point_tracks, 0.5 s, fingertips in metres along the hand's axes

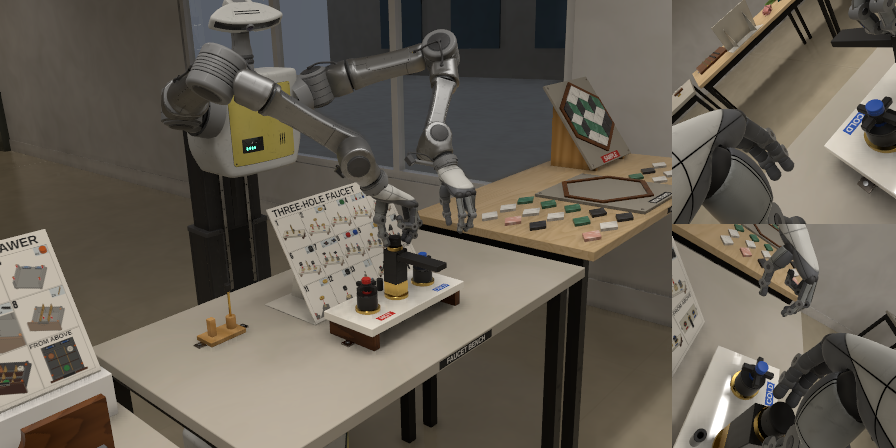R 140 34 1578, 4 96 29, 89 -17 43, 38, tips 14 23 134, 25 77 135, 7 77 135, -11 43 71. L 310 -1 1758, 5 95 30, -46 -24 85, 46, tips 14 -20 134, 26 -82 136, 7 -82 135, -11 -44 71. Base. Camera 717, -6 -95 -30
0: (394.5, 187.6, 1.543)
1: (384.7, 239.9, 1.565)
2: (405.8, 235.5, 1.590)
3 thumb: (0.014, 0.023, 0.134)
4 index: (0.025, 0.077, 0.135)
5 middle: (0.007, 0.077, 0.135)
6 ring: (-0.011, 0.043, 0.071)
10: (454.4, 177.7, 1.722)
11: (446.8, 219.6, 1.786)
12: (462.3, 225.8, 1.730)
13 thumb: (0.014, -0.020, 0.134)
14 index: (0.026, -0.082, 0.136)
15 middle: (0.007, -0.082, 0.135)
16 ring: (-0.011, -0.044, 0.071)
base: (0.000, 0.000, 0.000)

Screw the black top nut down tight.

0: (392.7, 187.0, 1.540)
1: (394.1, 241.0, 1.549)
2: (394.0, 233.1, 1.603)
3 thumb: (0.014, 0.024, 0.134)
5 middle: (0.006, 0.077, 0.135)
6 ring: (-0.011, 0.043, 0.072)
10: (454.9, 177.7, 1.723)
11: (447.1, 219.5, 1.788)
12: (462.7, 225.8, 1.731)
13 thumb: (0.014, -0.019, 0.134)
15 middle: (0.006, -0.082, 0.135)
base: (0.000, 0.000, -0.001)
